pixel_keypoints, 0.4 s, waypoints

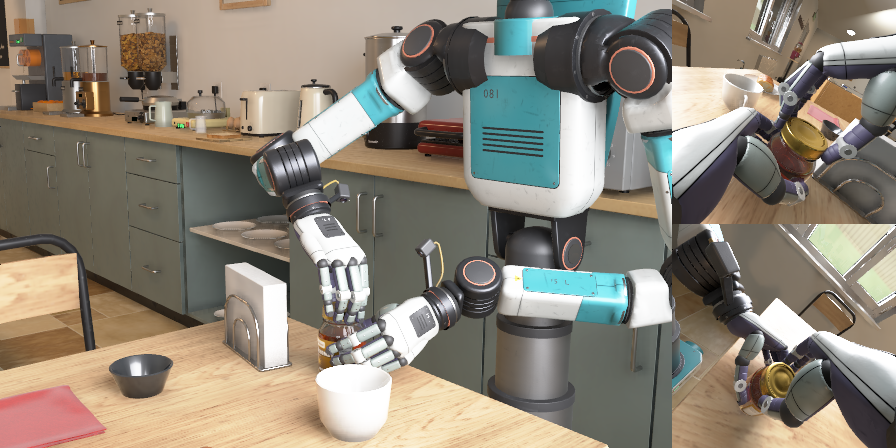R 9 120 1156, 0 98 20, 59 16 -79, 50, tips 24 15 122, 19 81 123, 2 79 123, -12 73 120, -28 75 108. L 9 172 1163, -88 37 29, 24 -19 95, 62, tips 17 -7 123, 21 -83 123, 4 -84 123, -13 -82 119, -28 -79 106. Camera 437, 0 -98 -19

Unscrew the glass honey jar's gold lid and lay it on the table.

R505501502485621484522626520t489535487i501475496m503488497r500500500l500500500 L581636499511665494500688506t498469493i500520498m501507499r500506500l500500500
